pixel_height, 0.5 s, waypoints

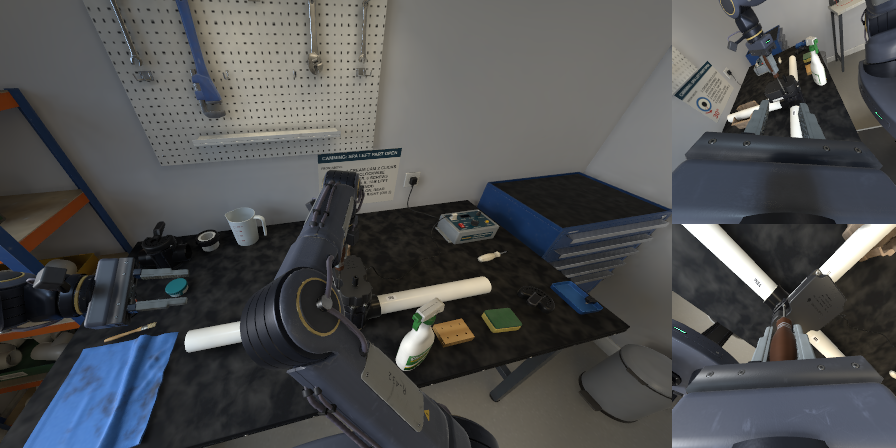R 11 465 457, 0 100 1, 48 -1 88, 27. L -300 372 288, 89 30 35, 17 48 -86, 42. Base. Camera 746, 0 60 80, 100 0 0

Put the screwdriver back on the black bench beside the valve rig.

R339259274499492500473 L180286374500500500500 B500500500
